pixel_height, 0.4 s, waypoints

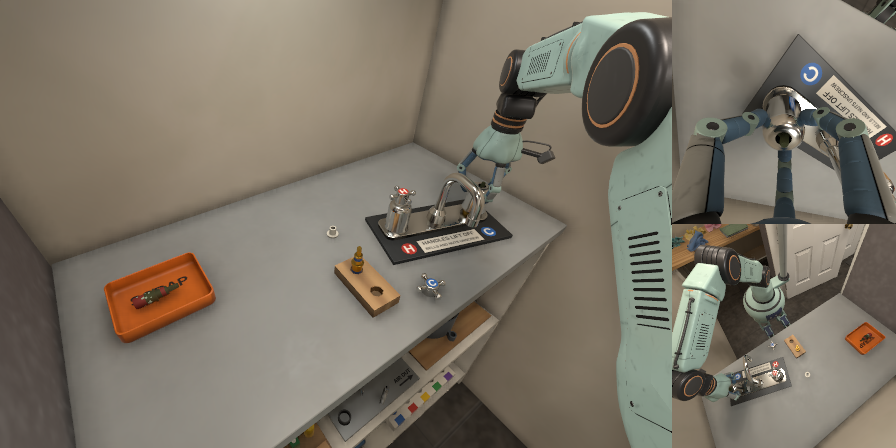R 349 410 625, 0 100 0, -89 0 -46, 43, tips 0 -30 146, 25 14 147, -25 16 146. Base. Camera 490, 3 64 77, 100 -5 0

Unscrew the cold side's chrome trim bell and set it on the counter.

R480189082500426500485t500515494i479490490m520488491 B500500500
